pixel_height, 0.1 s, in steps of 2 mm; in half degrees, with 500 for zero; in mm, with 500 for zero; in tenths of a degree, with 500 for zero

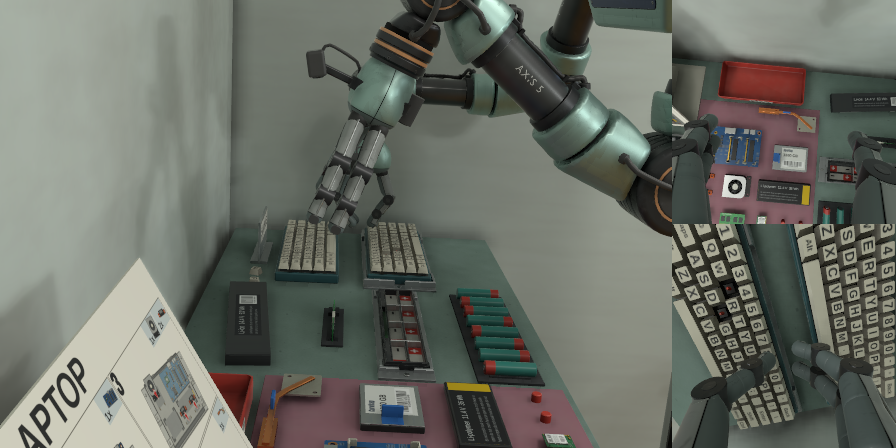R 66 383 1492, 0 100 0, -98 0 22, 16, tips 0 -17 146, 12 16 147, -12 16 147. L 1 198 853, -41 91 -2, -3 0 100, 126, tips 0 75 145, 12 -74 147, -12 -74 147. Base. Camera 1255, 1 26 97, 100 -5 0

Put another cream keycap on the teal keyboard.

R343221436500500500501t500500500i500500500m500500500 L326196528500500500500 B500500500
